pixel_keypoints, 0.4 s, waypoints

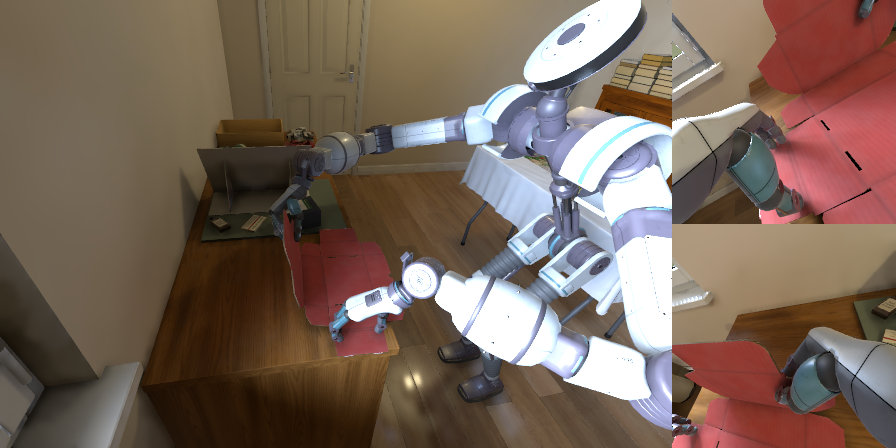R -135 42 997, 30 94 -16, -95 31 7, 0, tips 21 47 153, 30 63 155, 6 66 154. L 61 278 846, -7 77 63, 99 -3 15, 86, tips 21 -5 153, 29 -111 154, 6 -111 154. Base. Camera 726, 4 -83 -56

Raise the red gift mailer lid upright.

R463451489471506490465507488t504530488i498479491m500495498 L527621510543659510501665511t499504500i500500500m500489502 B500500500
